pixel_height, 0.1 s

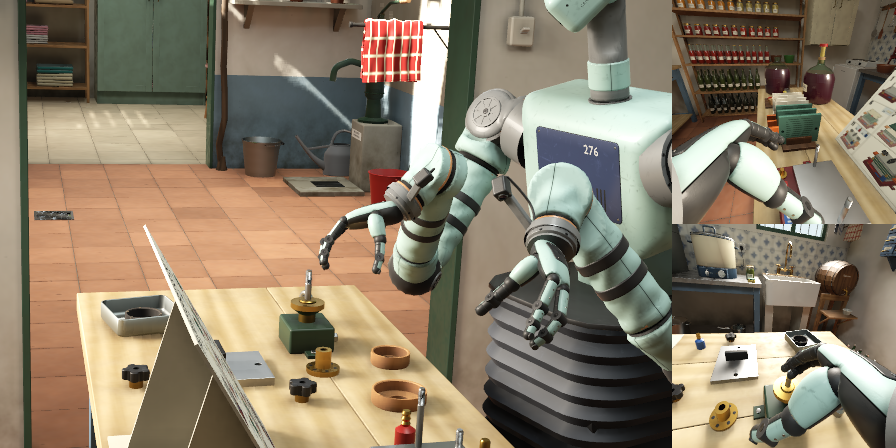R 43 433 1618, -19 79 -58, -95 0 32, 68, tips 12 -1 105, 18 80 105, 4 80 106. L 212 380 1202, -64 70 -31, -44 0 90, 81, tips 13 10 103, 18 -89 104, 3 -90 105. Base. Camera 571, 1 23 97, 100 -5 0

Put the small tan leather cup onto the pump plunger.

R372290100500497500501t500499500i500500500m500500500 L506320191500500500500t500500500i500500500m500500500 B500500500
